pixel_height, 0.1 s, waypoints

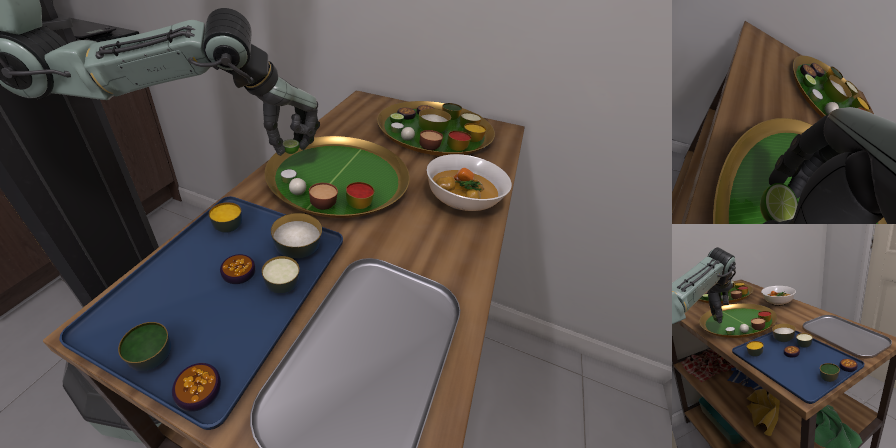R -86 389 719, 0 100 -1, 75 0 66, 32, tips 19 29 149, 31 80 150, 8 80 149, -13 51 69. Base. Camera 456, 2 65 76, 100 -4 0

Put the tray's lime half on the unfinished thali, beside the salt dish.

R290142068501500500486t500507499i499496499m501498499r500500500 B500500500
